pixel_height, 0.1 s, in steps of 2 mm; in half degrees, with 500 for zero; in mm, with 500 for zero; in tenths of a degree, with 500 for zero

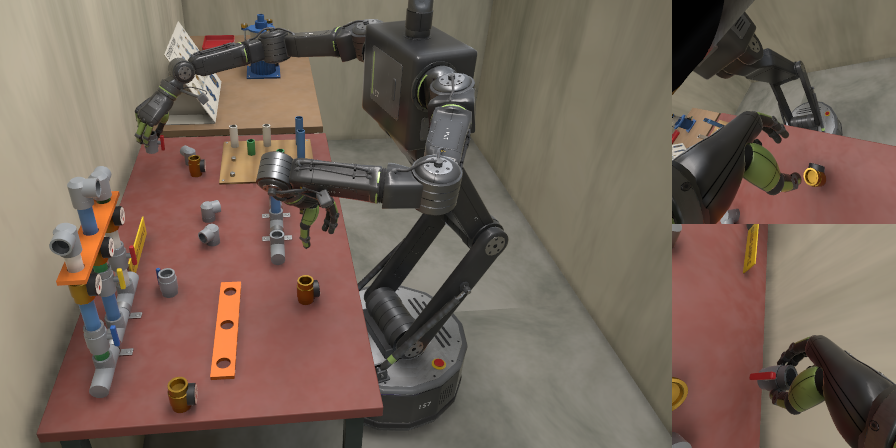R -535 785 1566, -34 92 17, -44 0 -90, 34, tips 15 23 124, 24 72 125, 6 71 125, -10 43 56, -22 42 51. L -24 732 1016, 0 100 1, -61 1 -79, 57, tips 15 -11 124, 24 -83 125, 6 -83 126, -10 -40 66, -21 -39 59. Base. Camera 1702, 1 57 82, 100 -2 0

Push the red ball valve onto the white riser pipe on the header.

R150138457500500500485t501519496i498490498m500491498r500500500l500500500 L316232485500500500501t500500500i500500500m500501500r500500500l500500500 B505479449
